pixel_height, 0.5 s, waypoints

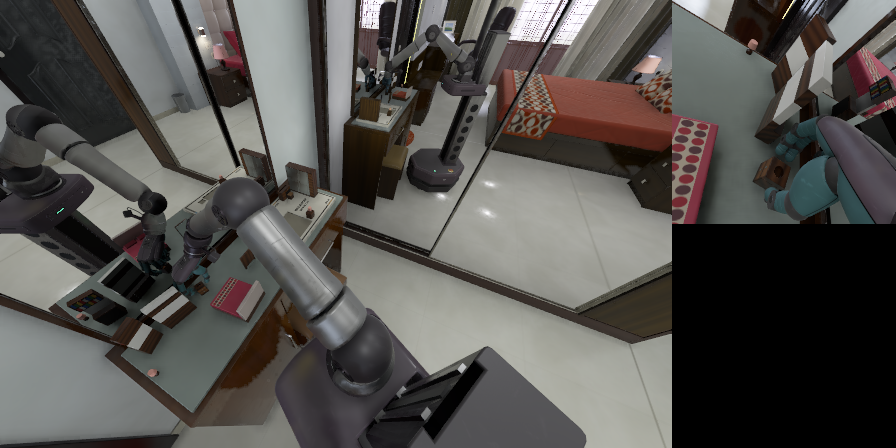R -474 720 356, 0 100 0, -68 0 -74, 40, tips 15 19 125, 24 74 125, 7 74 125, -10 40 66, -21 39 60. Base. Head -38 48. Camera 775, 0 75 66, 100 0 0

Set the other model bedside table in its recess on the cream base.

R198285047500500500481t500510500i500489500m500489500r500500500l500500500 B500500500 E500500
